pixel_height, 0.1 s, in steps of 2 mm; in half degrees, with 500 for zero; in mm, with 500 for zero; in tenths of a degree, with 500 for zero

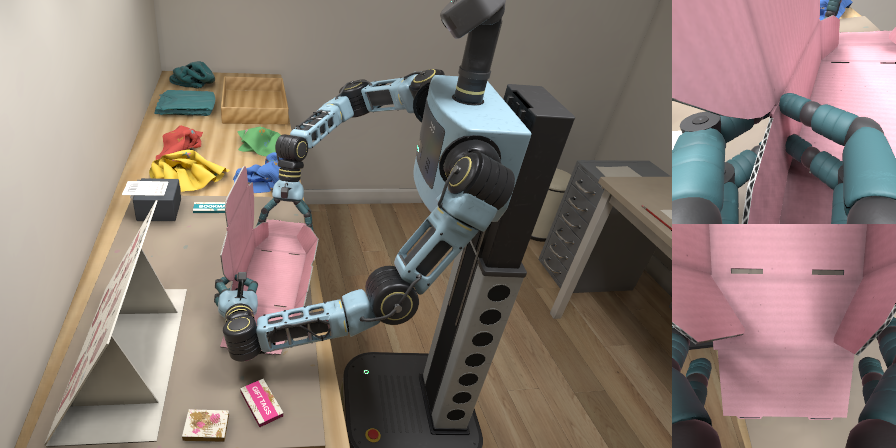R -74 815 1154, -2 94 -35, -100 0 7, 112, tips 19 -72 127, 19 71 127, -19 70 128, -19 -69 128. L -173 810 901, -23 22 95, 97 14 20, 0, tips 19 3 124, 19 -9 129, -19 -5 127, -19 7 126. Base. Camera 1669, 5 57 82, 100 -8 0

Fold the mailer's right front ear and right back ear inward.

R283228428511500499499t500508504i500490505m500490504r500509504 L234286425500500499500t499487492i500532476m500529478r500470480 B500500500
